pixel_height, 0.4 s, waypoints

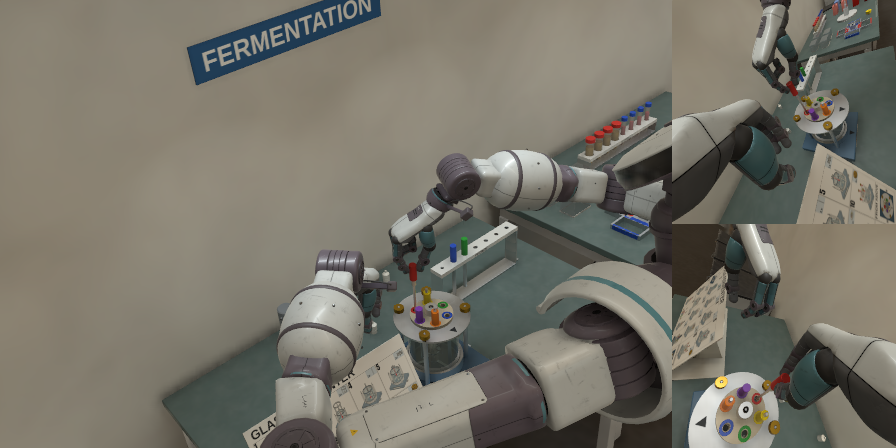R 62 1042 1352, -2 100 1, -100 -2 -6, 3, tips 23 43 152, 24 75 154, 9 56 79. L -52 1046 1184, -1 100 0, -17 -1 -99, 30, tips 22 -33 153, 34 -84 155, 9 -83 154. Base. Camera 1378, -7 55 83, 99 12 0

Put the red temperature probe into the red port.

R413284276500500499497t503521493i504479492 L368316332500500500501t500500500i499500500m499500500 B500500500
